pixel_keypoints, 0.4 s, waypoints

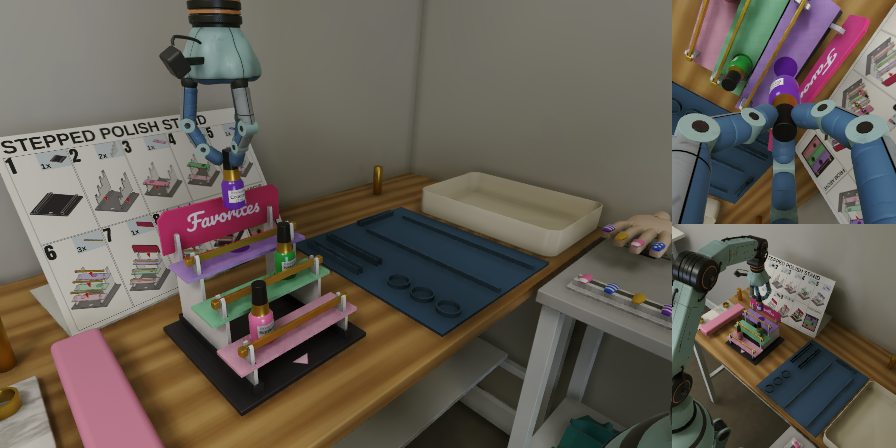R -138 -91 544, 0 92 40, -71 -28 65, 12, tips 0 -14 146, 12 8 146, -12 7 145. Base. Camera 393, 1 -92 -40

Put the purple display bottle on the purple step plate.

R383265510397412517389408502t500516491i479487486m521489486
